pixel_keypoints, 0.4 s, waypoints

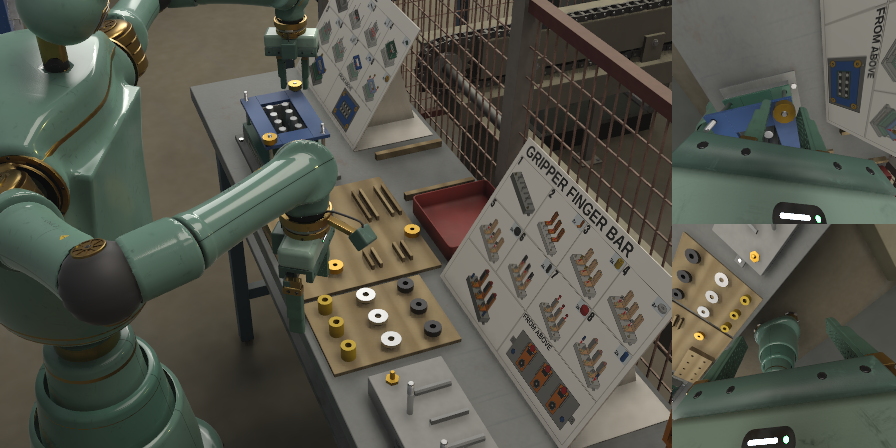R -37 99 1220, 2 80 61, -26 59 -77, 110. L -91 -310 1918, 3 80 60, 99 5 -12, 37. Base. Camera 1041, -2 -79 -61

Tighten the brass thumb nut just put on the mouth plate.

R470503500 L455212501467290499449287502 B500500500
